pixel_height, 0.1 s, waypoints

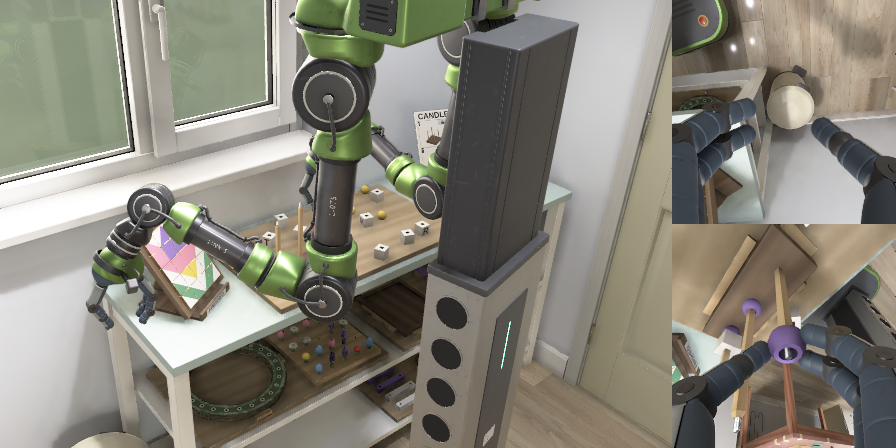R -11 881 1644, 0 94 -34, 99 -4 -11, 20, tips 0 -18 144, 12 21 146, -12 18 146. L -370 825 1078, 0 100 0, -88 0 -47, 43, tips 0 31 145, 12 -30 146, -12 -30 146. Base. Camera 1075, 2 49 87, 100 -3 0

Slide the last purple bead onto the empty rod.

R320225134500500502484t500513496i500486495m500491497 L124317249500500500499t500500501i500501500m500501500 B500500500
